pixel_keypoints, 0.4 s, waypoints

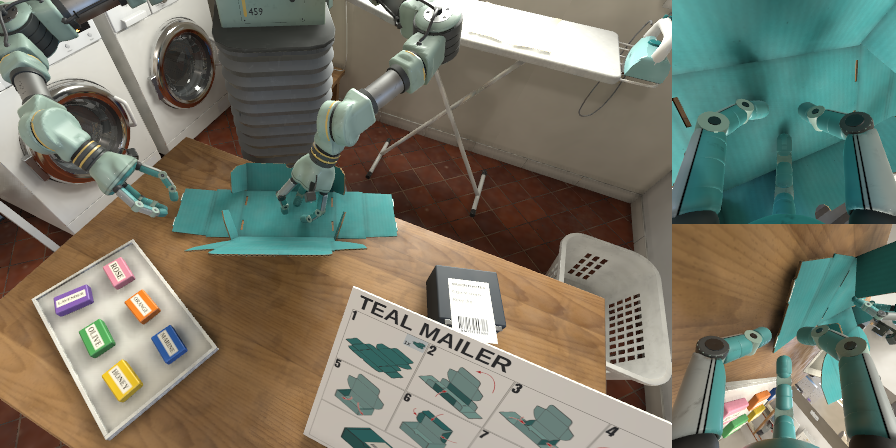R -385 -43 756, 68 57 46, 66 -21 -72, 32, tips 0 -24 147, 21 12 147, -20 12 147. L -93 -35 787, -43 66 62, -81 2 -58, 37, tips 0 25 147, 24 -13 147, -24 -13 147. Base. Camera 1466, 5 -58 -81

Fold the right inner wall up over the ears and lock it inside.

R279421504328475500334469507t500501500i500500500m500500500 L478423513447479510471479515t500500500i498498501m499494502 B500500500
